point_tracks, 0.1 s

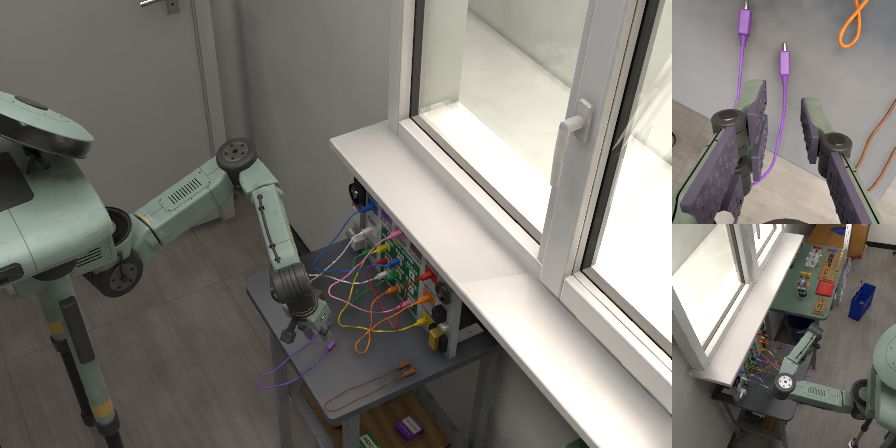R -39 239 1956, 20 49 85, 84 36 -41, 24. Base. Camera 2361, -1 -74 -68
0: (305.3, 308.4, 1.855)
1: (309.5, 326.6, 1.965)
2: (325.8, 334.8, 1.947)
base: (0.000, 0.000, 0.000)

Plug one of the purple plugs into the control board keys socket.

0: (309.9, 316.0, 1.889)
1: (313.7, 333.6, 1.999)
2: (329.9, 341.7, 1.981)
